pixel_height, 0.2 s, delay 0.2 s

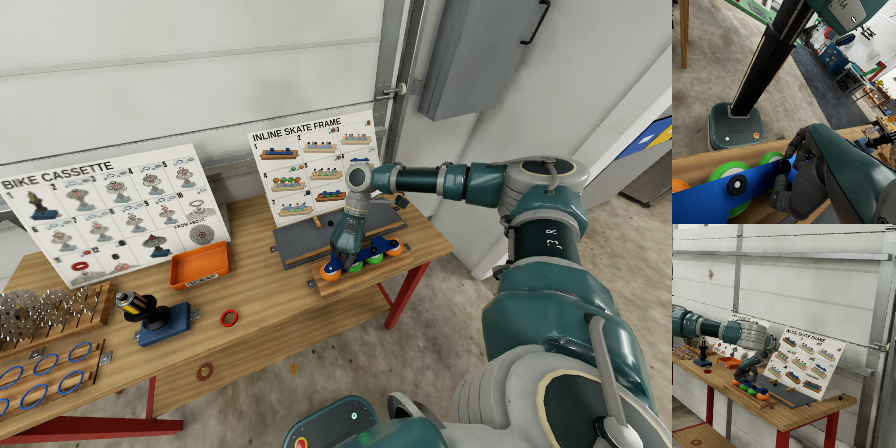R 42 525 340, 0 100 0, -36 0 -93, 14, tips 17 26 106, 17 67 108, 6 43 74, -10 40 66, -22 39 59. Base. Head -23 48. Camera 575, 0 74 67, 100 0 0

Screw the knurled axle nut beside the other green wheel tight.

R351259050500401499501t500501500i500499500m500500499r500500500l500500500 B500500500 E501500
